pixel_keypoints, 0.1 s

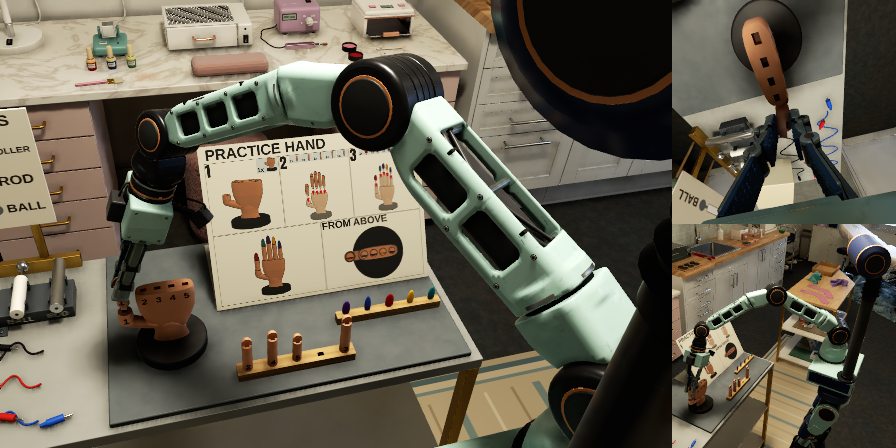R -336 94 1018, -39 78 50, 28 61 -74, 18. Base. Camera 901, 5 -78 -63

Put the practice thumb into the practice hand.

R306508507287588500288602513 B500500500
